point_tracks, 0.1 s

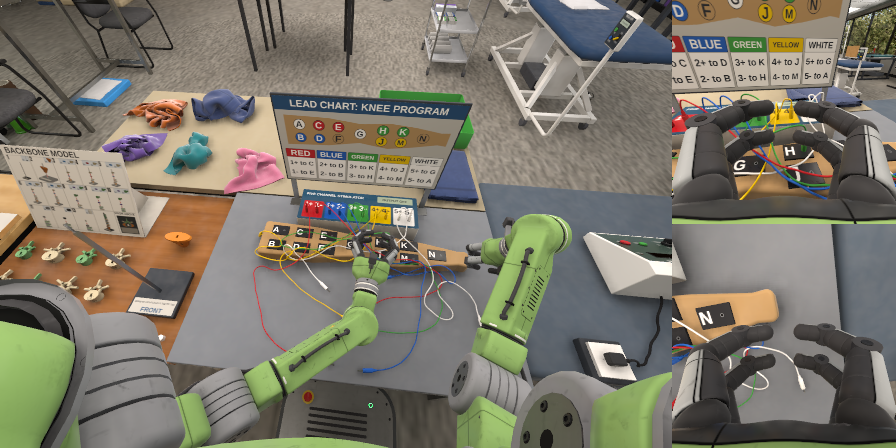R 412 110 752, 7 35 93, 96 23 -16, 19, tips 18 -18 131, 18 18 131, -18 18 130, -18 -18 131. L 116 31 754, 25 -78 57, 97 22 -13, 19, tips 18 17 131, 18 -18 131, -18 -18 131, -18 18 131. Base. Camera 1548, 0 -58 -82
0: (504.1, 251.4, 0.640)
1: (474.7, 260.5, 0.755)
2: (489.4, 264.2, 0.749)
3: (0.018, -0.018, 0.131)
4: (0.018, 0.018, 0.131)
5: (-0.018, 0.018, 0.130)
6: (-0.018, -0.018, 0.131)
10: (368.7, 271.8, 0.686)
11: (383.1, 235.5, 0.752)
12: (369.4, 232.5, 0.757)
13: (0.018, 0.017, 0.131)
14: (0.018, -0.018, 0.131)
15: (-0.018, -0.018, 0.131)
16: (-0.018, 0.018, 0.131)
base: (0.000, 0.000, 0.000)

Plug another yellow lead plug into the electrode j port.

0: (503.9, 251.4, 0.639)
1: (474.7, 260.6, 0.755)
2: (489.3, 264.1, 0.748)
5: (-0.018, 0.018, 0.131)
6: (-0.018, -0.018, 0.130)
10: (344.8, 254.4, 0.691)
11: (365.8, 222.6, 0.756)
12: (352.9, 218.0, 0.762)
